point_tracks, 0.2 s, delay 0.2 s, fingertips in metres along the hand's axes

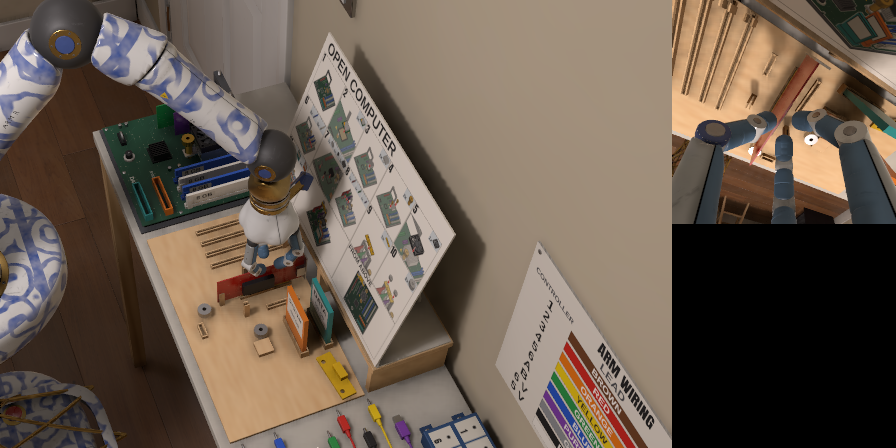R -109 57 1756, -7 61 79, 40 74 -54, 18, tips 0 -17 146, 15 9 147, -15 8 146. Base. Camera 1516, 6 -62 -78
0: (268.2, 212.1, 1.661)
1: (262.5, 249.9, 1.766)
2: (271.1, 267.8, 1.746)
3 thumb: (0.000, -0.017, 0.146)
4 index: (0.015, 0.009, 0.147)
5 middle: (-0.015, 0.008, 0.146)
base: (0.000, 0.000, 0.000)

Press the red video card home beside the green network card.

0: (267.0, 218.5, 1.671)
1: (261.4, 255.0, 1.776)
2: (270.0, 272.9, 1.756)
